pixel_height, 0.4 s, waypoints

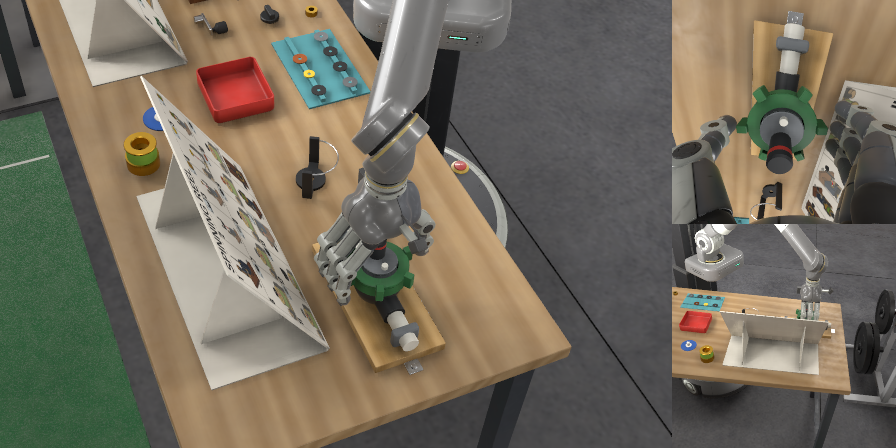R 100 1176 931, 0 100 0, -89 1 -46, 130, tips 0 -78 176, 30 76 178, 0 76 178, -30 75 178. Camera 1272, 2 76 65, 100 -3 0

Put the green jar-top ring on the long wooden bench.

R377261095500594501501t500499500i500501500m500500500r500501500
